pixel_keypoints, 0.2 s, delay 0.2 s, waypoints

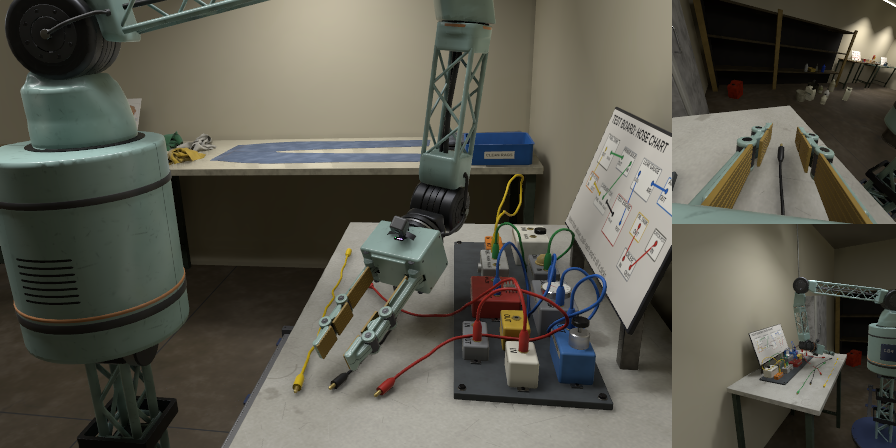R 9 185 881, -54 64 -54, -79 -15 60, 47. Base. Camera 501, -5 -95 -31

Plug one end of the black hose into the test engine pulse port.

R546619514517708524497697506 B500500500
